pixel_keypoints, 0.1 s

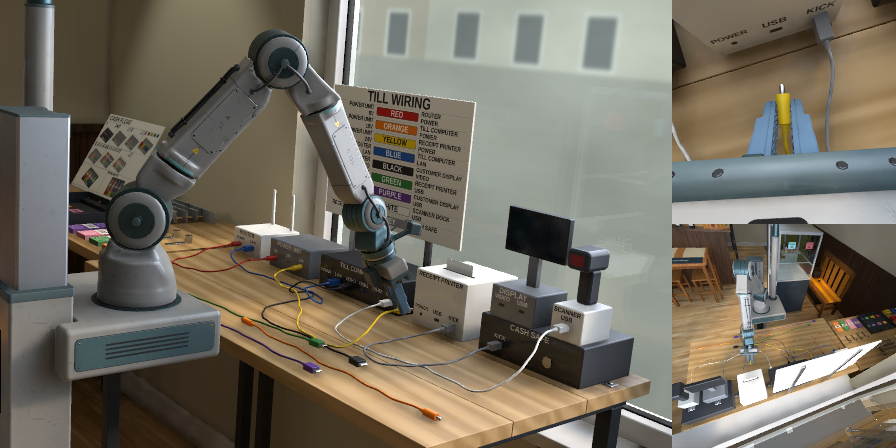R 134 170 1908, 35 85 38, 45 21 -87, 12. Base. Camera 1410, 7 -98 -19

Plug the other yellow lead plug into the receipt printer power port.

R546552515560620516567625522 B500500500
